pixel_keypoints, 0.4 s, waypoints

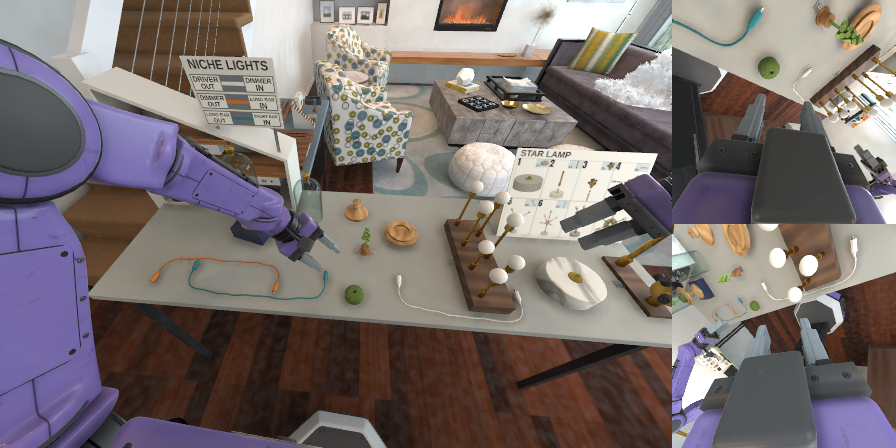R 473 18 477, -50 49 71, 77 62 12, 45. L -26 80 603, 58 53 61, 70 -71 -5, 51. Base. Camera 674, 0 -68 -73

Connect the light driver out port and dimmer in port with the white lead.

R814491561723526565746545569 L485509484522536500498559507
